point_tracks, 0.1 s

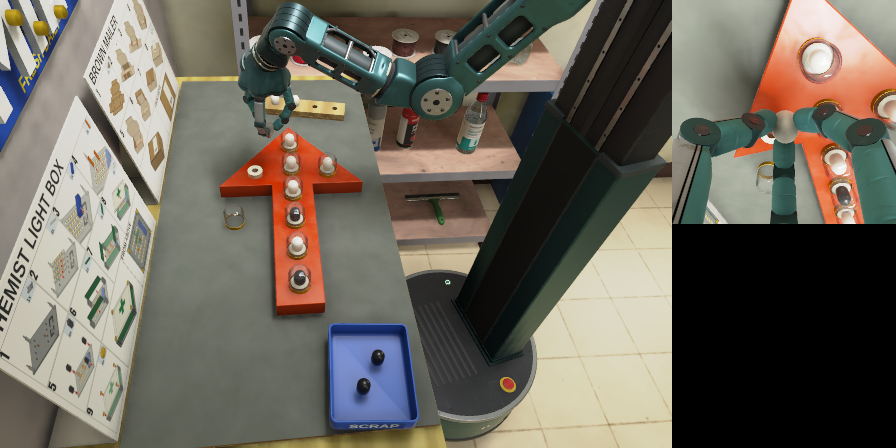R -140 -202 988, -5 65 76, 77 51 -38, 15, tips 0 -15 152, 15 9 152, -13 7 151. Base. Camera 751, 6 -65 -76
0: (263.4, 72.3, 0.897)
1: (260.8, 120.7, 0.994)
2: (272.9, 128.0, 0.981)
3: (0.000, -0.015, 0.152)
4: (0.015, 0.009, 0.152)
5: (-0.013, 0.007, 0.151)
base: (0.000, 0.000, 0.000)

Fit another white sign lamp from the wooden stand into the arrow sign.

0: (251.8, 88.7, 0.878)
1: (252.5, 138.2, 0.972)
2: (260.4, 142.2, 0.965)
3: (0.000, 0.002, 0.143)
4: (-0.006, -0.005, 0.138)
5: (0.006, -0.004, 0.139)
